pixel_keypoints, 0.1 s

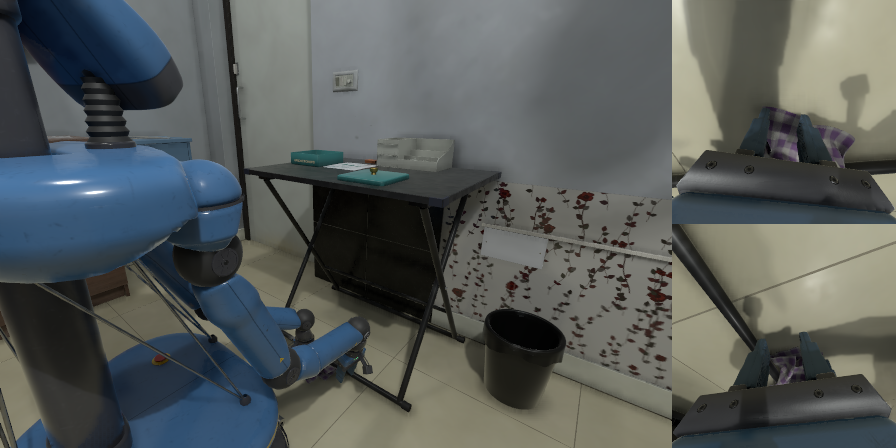R 32 523 1118, -17 86 48, -74 21 -64, 42. L -112 548 1193, 0 95 31, -57 -26 78, 39. Base. Camera 922, 0 -95 -31

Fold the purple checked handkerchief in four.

R515687500 L468682504465715504473730504 B500500500
